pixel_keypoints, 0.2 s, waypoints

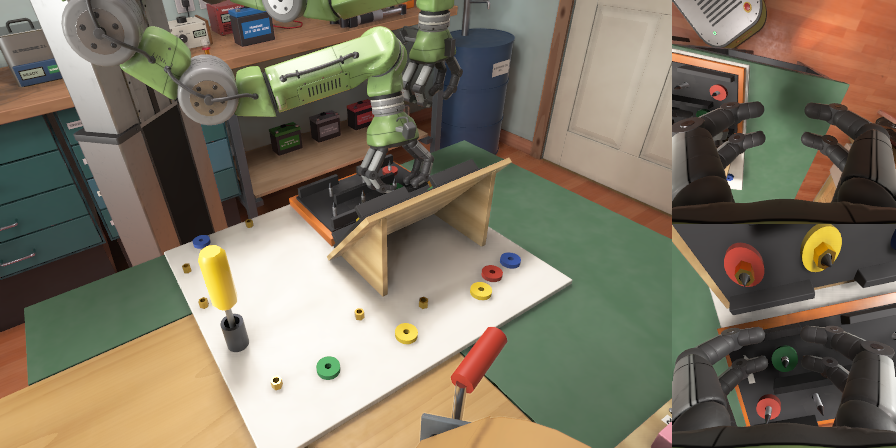R 125 -66 901, 18 93 32, -93 27 -25, 34, tips 18 -26 130, 18 24 130, -18 27 131, -18 -27 131. L 201 -261 985, 7 81 58, 75 -43 50, 39, tips 18 28 131, 18 -28 131, -18 -28 131, -18 28 131. Base. Camera 529, -7 -81 -59

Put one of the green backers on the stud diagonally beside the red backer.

R554344487578430490546443485t500494502i500509501m500503500r500496500 L595230500600312498584322502t500500500i500500500m500500500r500501500 B500500500
